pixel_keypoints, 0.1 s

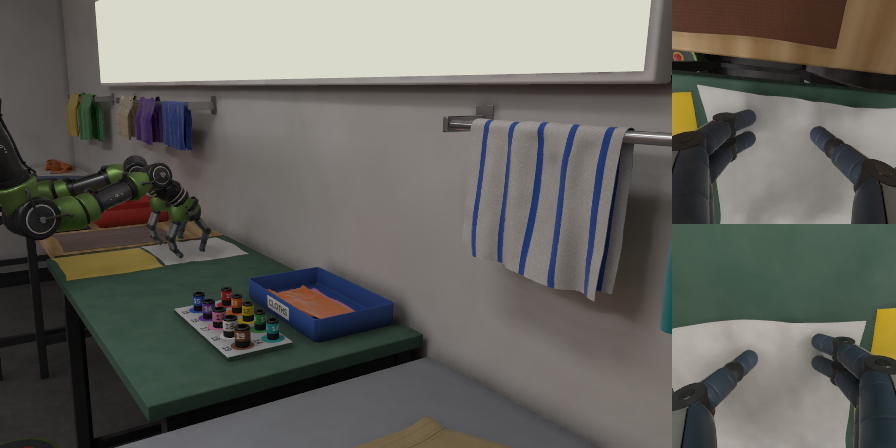R -420 73 1804, 8 96 26, -84 20 -50, 51, tips 0 -34 146, 12 34 147, -12 34 147. L -522 40 1961, 7 96 26, 83 -20 52, 52, tips 0 34 145, 12 -35 147, -12 -35 147. Base. Camera 487, 0 -98 -21

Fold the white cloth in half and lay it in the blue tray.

R357475507371532504351538506t500500500i500499500m500499500 L337461506350514504331519506t500500500i500501500m500502500 B500500500
